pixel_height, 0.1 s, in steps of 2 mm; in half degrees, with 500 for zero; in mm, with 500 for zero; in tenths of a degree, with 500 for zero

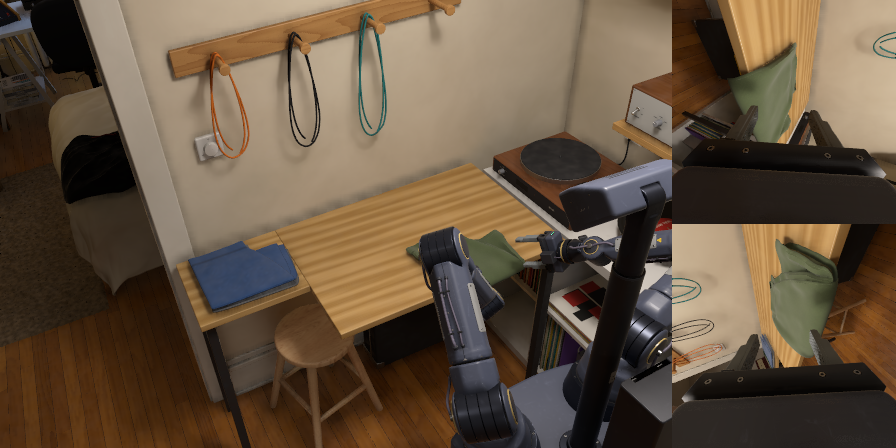R 447 1275 1423, -70 44 56, 28 89 -35, 72. L 255 1281 1336, -11 43 89, -5 -90 43, 73. Base. Camera 2173, -5 62 78, 100 9 0

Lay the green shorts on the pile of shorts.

R525258437508510502504 L468283435506492501503 B500500500
